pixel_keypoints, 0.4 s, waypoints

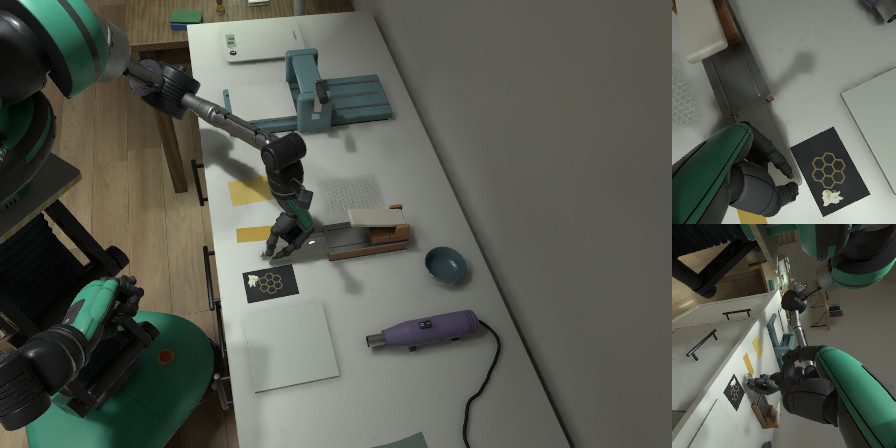R -272 131 795, 54 21 81, -29 -86 42, 0, tips 33 78 94, 29 110 122, 5 40 64, -10 38 59, -22 38 54. L -118 55 1115, -55 76 34, -72 -24 -65, 0, tips 15 -34 125, 16 -58 125, 6 -40 64, -10 -38 59, -21 -37 54. Camera 1815, 6 -60 -80

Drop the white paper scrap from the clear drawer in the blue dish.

R228626500t500500500i500499500m500500500r500500500l500500500 L473480493432539499443545501t500500500i499498501m500500500r500500500l500500500
